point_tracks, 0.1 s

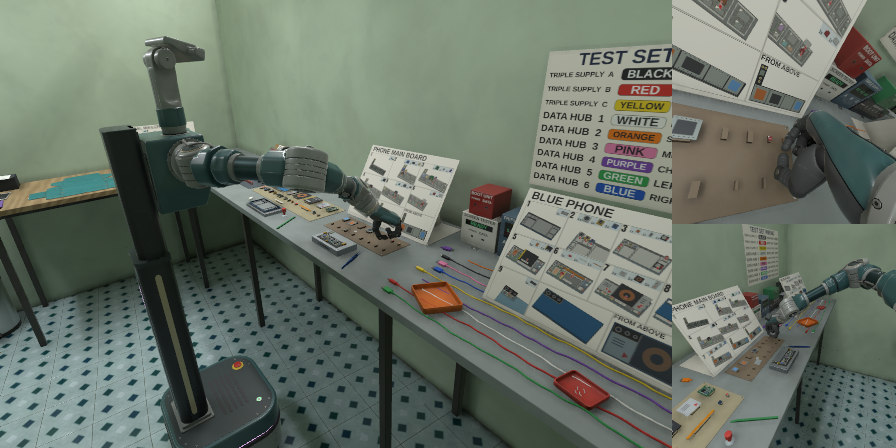R 175 55 1237, 9 91 41, 98 -14 11, 0, tips 18 38 107, 19 56 108, 6 44 74, -10 40 66, -22 39 60. Base. Camera 565, -5 -92 -39
0: (386.3, 206.1, 1.187)
1: (384.5, 239.8, 1.235)
2: (390.3, 238.9, 1.238)
3: (0.018, 0.038, 0.107)
4: (0.019, 0.056, 0.108)
5: (0.006, 0.044, 0.074)
6: (-0.010, 0.040, 0.066)
7: (-0.022, 0.039, 0.060)
base: (0.000, 0.000, 0.000)

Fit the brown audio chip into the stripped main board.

0: (393.6, 206.6, 1.184)
1: (391.2, 240.3, 1.232)
2: (396.3, 238.8, 1.239)
7: (-0.021, 0.039, 0.060)
